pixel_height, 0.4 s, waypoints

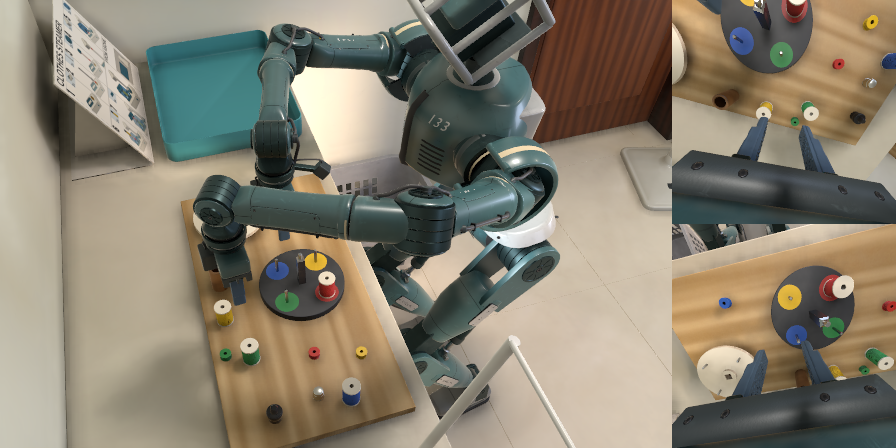R -107 906 834, 0 100 -1, 32 -1 -95, 48. L -173 884 668, 0 100 0, 36 0 -93, 44. Base. Camera 1045, 0 74 68, 100 0 0

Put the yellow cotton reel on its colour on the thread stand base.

R236205096500500500500 L218299090500496500500 B500500500
